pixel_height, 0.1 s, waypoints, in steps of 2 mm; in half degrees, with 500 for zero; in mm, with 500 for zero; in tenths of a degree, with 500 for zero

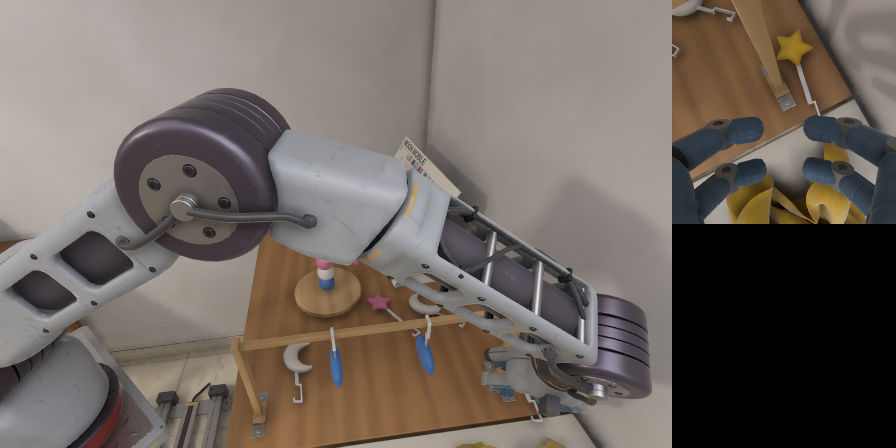R 254 515 315, 11 91 41, 93 5 -35, 28, tips 19 -22 131, 18 22 131, -18 22 131, -18 -22 131. Base. Camera 1382, -4 53 85, 100 8 0

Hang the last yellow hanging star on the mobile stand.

R536401393503473493500t500499500i500500500m500500500r500500500 B500500500
